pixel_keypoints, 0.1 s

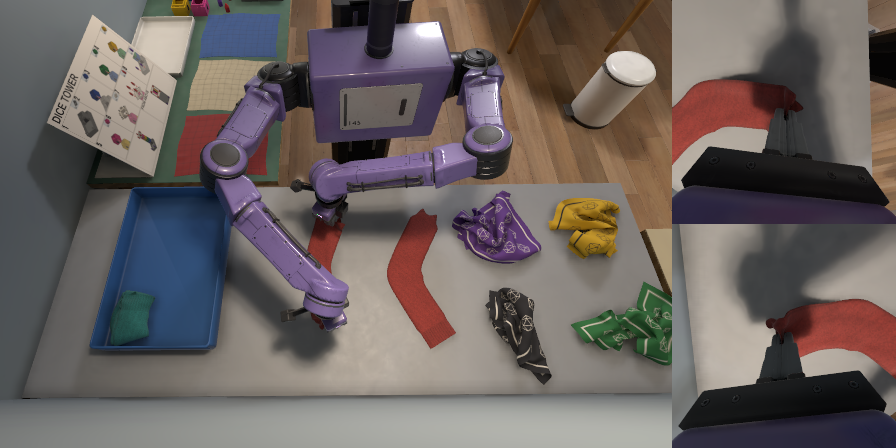R -16 226 877, 2 42 91, -45 -80 38, 3. L -15 -13 987, 1 42 91, 51 -78 36, 4. Base. Camera 1757, -1 -42 -91

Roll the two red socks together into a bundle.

R507613459509635465505627463 L507449464509476470504490467 B500500500
